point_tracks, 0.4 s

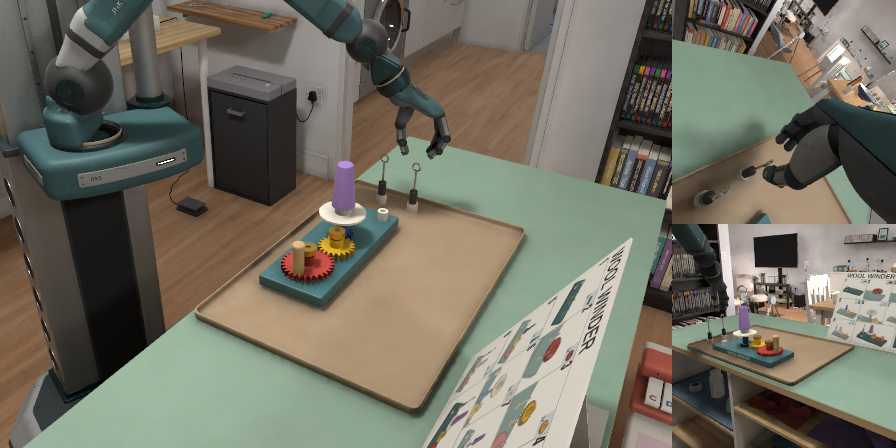R 160 -146 1218, -4 85 52, 100 4 1, 34, tips 15 22 125, 21 71 125, 4 71 126. Camera 640, 4 -85 -52
0: (424.2, 88.2, 1.156)
1: (403.4, 147.3, 1.218)
2: (431.1, 148.4, 1.219)
3: (0.015, 0.022, 0.125)
4: (0.021, 0.071, 0.125)
5: (0.004, 0.071, 0.126)

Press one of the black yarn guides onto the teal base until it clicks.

0: (422.9, 97.4, 1.165)
1: (404.0, 155.7, 1.227)
2: (428.3, 156.6, 1.227)
3: (0.015, 0.025, 0.124)
4: (0.021, 0.068, 0.125)
5: (0.004, 0.070, 0.125)
